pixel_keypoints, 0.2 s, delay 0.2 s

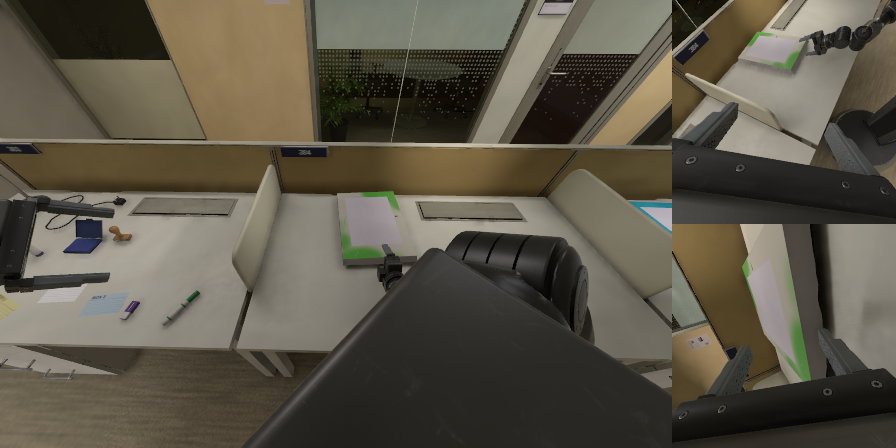R 175 124 810, -5 -40 91, 2 92 40, 84. L -398 33 381, 64 10 76, 31 88 -37, 110. Camera 760, 0 -69 -73

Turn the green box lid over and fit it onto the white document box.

R562565420552509423549559440 L140523500
